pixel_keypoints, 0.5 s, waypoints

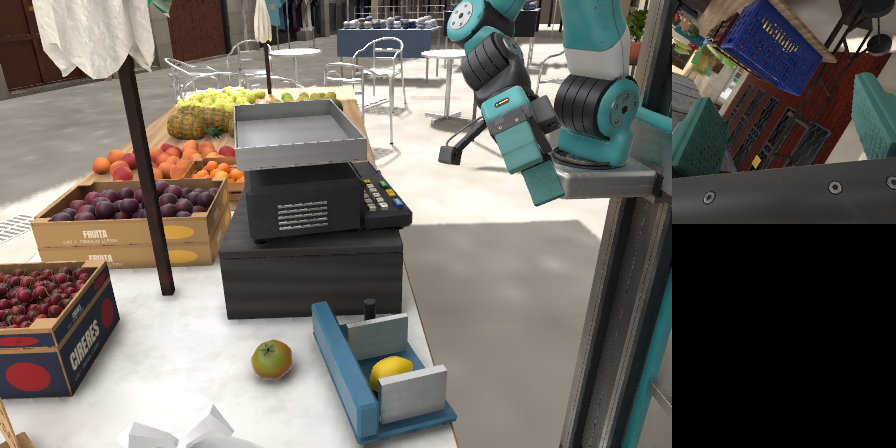R 242 -58 628, 13 87 -48, 57 33 75, 94. Camera 653, -3 -91 -42

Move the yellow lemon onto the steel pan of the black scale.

R663419562657518592646555602
